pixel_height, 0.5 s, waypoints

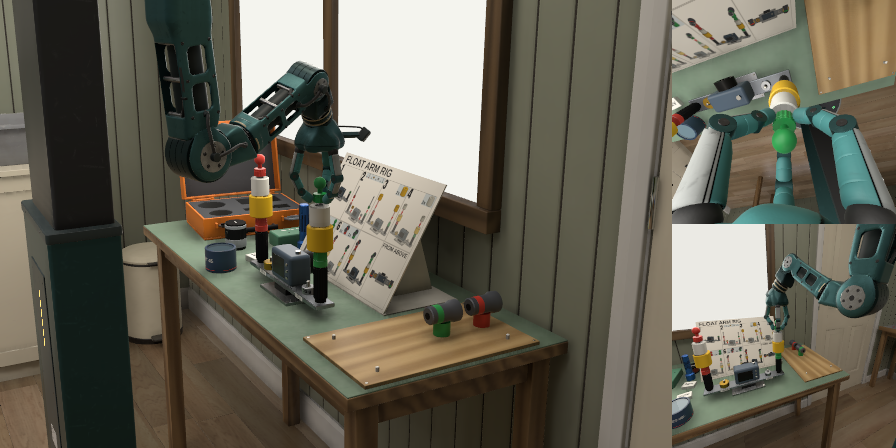R -33 384 1590, 0 100 0, -31 0 -95, 25, tips 0 -20 152, 18 11 152, -18 10 152. Base. Camera 635, 0 27 96, 100 0 0

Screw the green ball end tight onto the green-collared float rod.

R319194251500395500496t500502499i495498498m504498498 B500500500
